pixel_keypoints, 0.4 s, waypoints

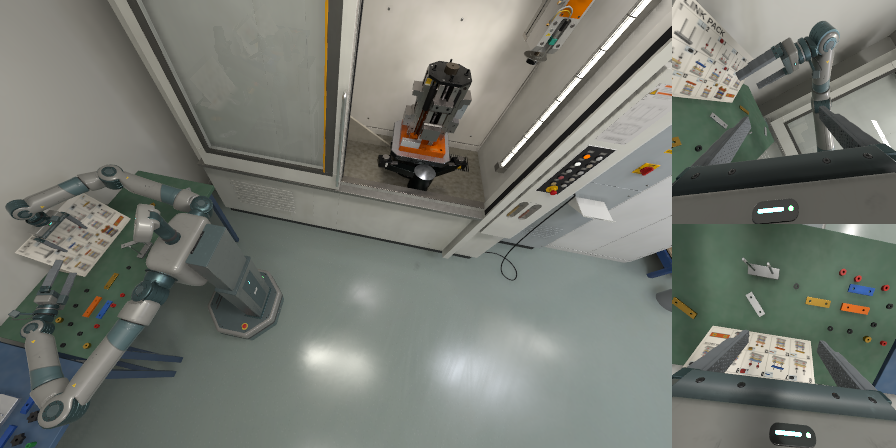R -1362 74 1255, -5 52 85, -18 83 -52, 128. L -1227 206 1097, -16 -84 52, 39 -54 -75, 128. Base. Camera 1460, 5 -52 -85

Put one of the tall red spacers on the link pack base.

R217502500249502500228539500 L229600530264567592249579537 B500500500
